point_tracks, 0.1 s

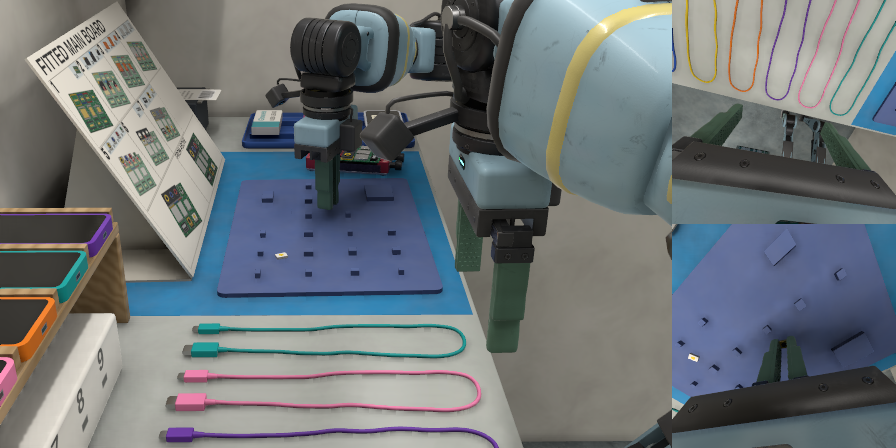R -11 -37 1036, 1 91 42, 38 -39 84, 10. L 114 52 573, 0 91 41, -4 -41 91, 110. Base. Camera 426, 0 -91 -41
0: (326.0, 113.1, 0.985)
1: (322.8, 200.6, 1.023)
2: (331.2, 192.8, 1.049)
10: (496.8, 142.2, 0.524)
11: (466.2, 253.2, 0.632)
12: (503.5, 337.9, 0.514)
base: (0.000, 0.000, 0.000)

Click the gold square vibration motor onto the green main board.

0: (334.0, 92.5, 1.006)
1: (331.0, 178.8, 1.045)
2: (338.0, 172.2, 1.068)
10: (497.1, 142.1, 0.524)
11: (466.4, 253.1, 0.632)
12: (503.7, 337.8, 0.514)
